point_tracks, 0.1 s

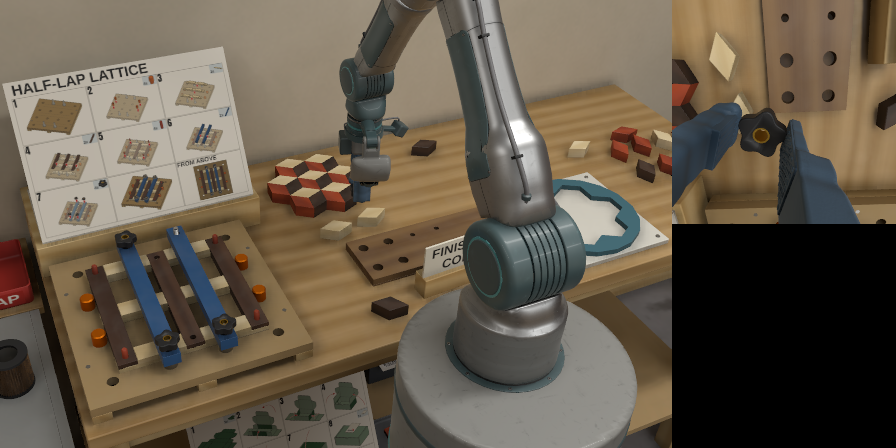R 48 -57 1613, -2 79 61, 10 61 -79, 38. Base. Camera 1077, 2 -80 -60
0: (362.8, 139.2, 1.541)
1: (358.6, 184.4, 1.636)
2: (362.2, 201.9, 1.590)
base: (0.000, 0.000, 0.000)

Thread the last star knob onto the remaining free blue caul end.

0: (329.8, 140.8, 1.536)
1: (326.0, 191.9, 1.616)
2: (330.6, 197.5, 1.601)
